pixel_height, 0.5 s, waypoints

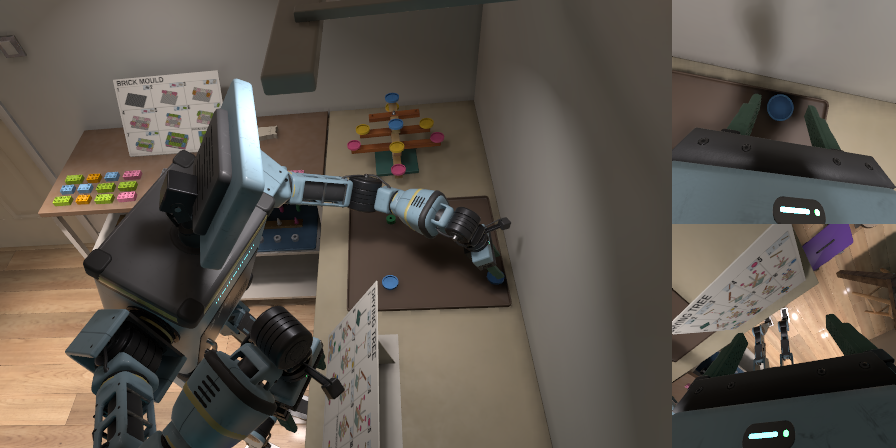R -164 871 367, 0 100 0, -40 0 -92, 110. L 301 1193 846, 50 87 -1, -5 2 -100, 62. Base. Camera 1274, -9 75 66, 99 12 0

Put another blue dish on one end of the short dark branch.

R305393403 L493275023
